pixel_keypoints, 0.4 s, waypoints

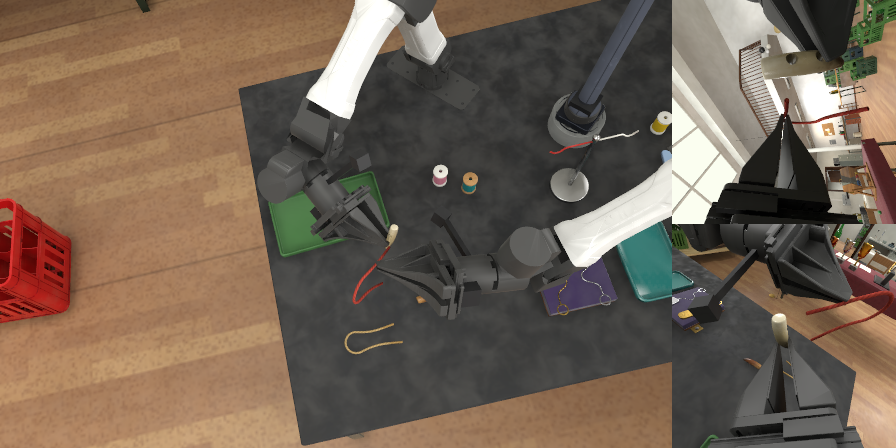R 77 23 970, 62 78 -4, -63 47 -62, 11. L 70 60 901, -98 9 -16, -1 83 56, 3. Camera 1128, -11 -36 -93

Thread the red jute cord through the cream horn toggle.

R501431500552514498543526501 L621542508544561508545546510
